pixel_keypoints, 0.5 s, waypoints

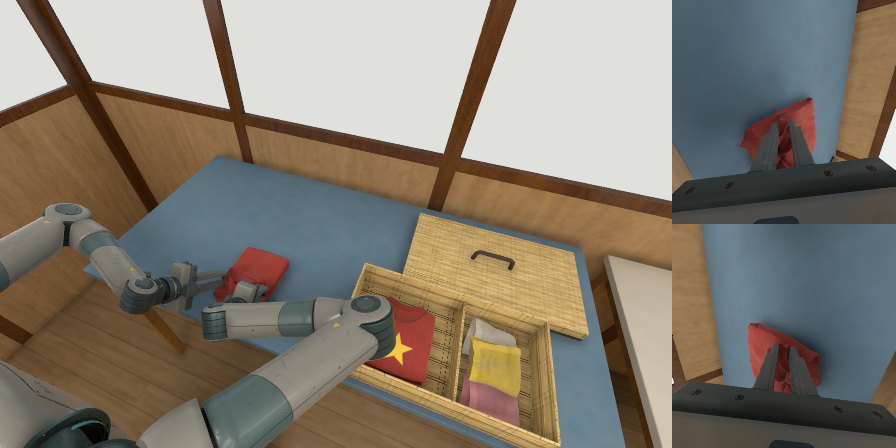R -230 213 939, 13 -2 99, -32 94 6, 20. L -369 174 977, 43 -1 90, 18 -98 -10, 20. Base. Camera 1658, 1 -69 -72

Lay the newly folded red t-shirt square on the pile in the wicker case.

R401626454420601462414624458 L343592458378576465375600461 B500500500
